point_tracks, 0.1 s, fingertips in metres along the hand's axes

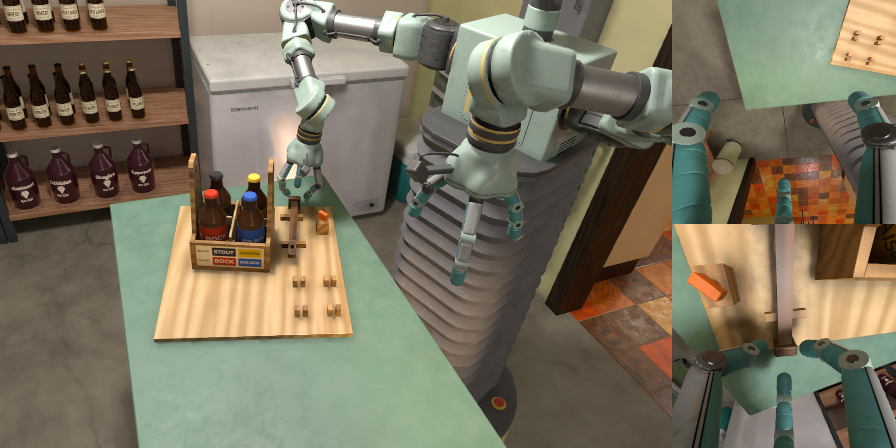R -99 -89 1386, -22 78 59, -86 -44 26, 40, tips 0 -28 147, 24 14 147, -24 14 146. L 175 18 743, -8 79 61, -71 -47 52, 142, tips 0 82 147, 71 -41 147, -71 -41 147. Base. Camera 860, 8 -79 -61
0: (305.1, 148.5, 1.315)
1: (306.5, 193.3, 1.379)
2: (286.8, 183.4, 1.394)
3 thumb: (0.000, -0.028, 0.147)
4 index: (0.024, 0.014, 0.147)
5 middle: (-0.024, 0.014, 0.146)
10: (483.0, 161.2, 0.669)
11: (415.2, 208.7, 0.785)
12: (513.2, 266.0, 0.701)
13 thumb: (0.000, 0.082, 0.147)
14 index: (0.071, -0.041, 0.147)
15 middle: (-0.071, -0.041, 0.147)
base: (0.000, 0.000, 0.000)

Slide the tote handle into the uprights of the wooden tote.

0: (304.8, 150.7, 1.319)
1: (306.2, 195.3, 1.383)
2: (286.6, 185.4, 1.398)
4 index: (0.024, 0.014, 0.146)
10: (483.0, 161.1, 0.669)
11: (415.2, 208.6, 0.785)
12: (513.1, 265.9, 0.701)
